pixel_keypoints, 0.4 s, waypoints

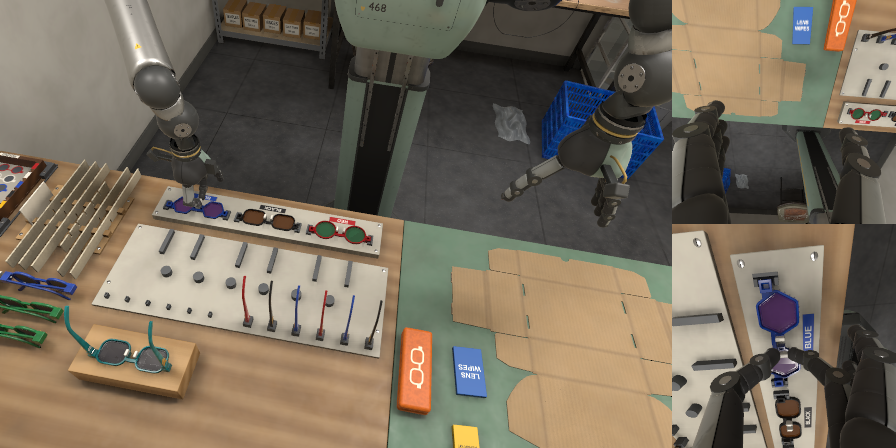R -324 -61 994, -8 61 79, 16 -77 62, 7, tips 0 -13 144, 23 78 145, 0 11 146, -23 78 145. L 361 -38 683, -7 61 79, -98 -17 4, 126, tips 0 76 145, 23 -74 147, 0 -74 147, -23 -74 147. Base. Camera 815, 8 -61 -79

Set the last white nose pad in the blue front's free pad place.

R355409506363468507366458503t500507497i500500500m500488495r500500500 L760381500 B500500500
